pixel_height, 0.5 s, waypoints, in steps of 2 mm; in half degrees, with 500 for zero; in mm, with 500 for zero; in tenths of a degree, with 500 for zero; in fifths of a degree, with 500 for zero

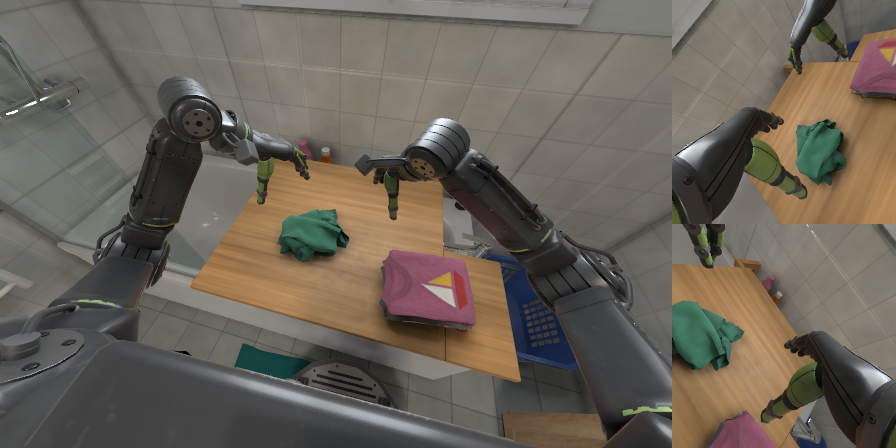R 117 395 391, 2 100 0, -17 0 99, 96, tips 15 -12 123, 21 106 124, 4 106 125, -13 107 122, -28 104 102. L -114 353 381, 0 100 -1, -73 0 -69, 96, tips 15 12 123, 21 -106 124, 4 -106 125, -13 -107 122, -28 -104 102. Base. Head 12 52. Camera 1373, 0 79 61, 100 0 0

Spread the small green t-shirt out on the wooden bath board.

R348192465500458500500t500502501i500498501m500496500r500497500l500498502 L274186509500498500500 B500500500
